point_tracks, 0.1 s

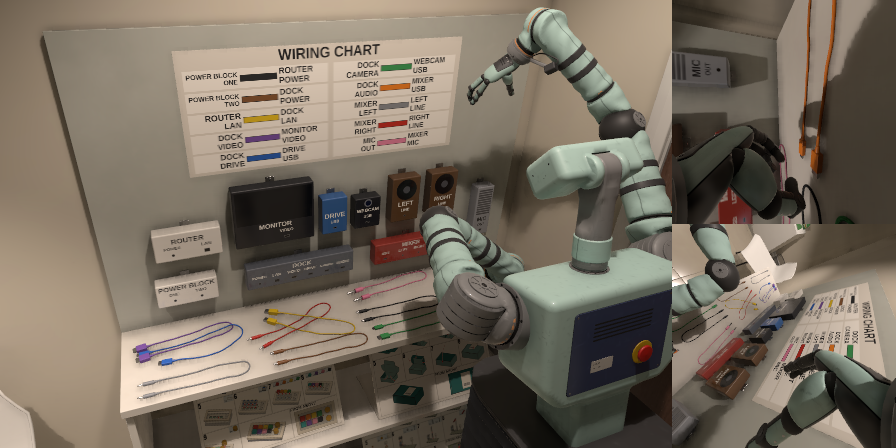R 394 -323 1251, 12 50 86, -98 19 3, 81, tips 13 -10 103, 18 89 104, 3 90 105. L 362 193 1478, -64 65 41, -3 51 -86, 14, tips 14 -21 91, 14 -58 91, 6 -37 62. Base. Camera 921, 1 -88 -48
0: (498.7, 58.3, 1.147)
1: (510.4, 91.5, 1.249)
2: (471.1, 99.3, 1.252)
3: (0.013, -0.010, 0.103)
4: (0.018, 0.089, 0.104)
5: (0.003, 0.090, 0.105)
10: (486.9, 263.0, 1.429)
11: (457.1, 291.2, 1.464)
12: (455.1, 284.2, 1.492)
13: (0.014, -0.021, 0.091)
14: (0.014, -0.058, 0.091)
15: (0.006, -0.037, 0.062)
base: (0.000, 0.000, 0.000)

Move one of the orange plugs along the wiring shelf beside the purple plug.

0: (498.6, 58.3, 1.147)
1: (510.4, 91.5, 1.249)
2: (471.1, 99.3, 1.252)
10: (486.0, 268.6, 1.442)
11: (456.7, 296.6, 1.476)
12: (454.6, 289.5, 1.505)
14: (0.015, -0.058, 0.092)
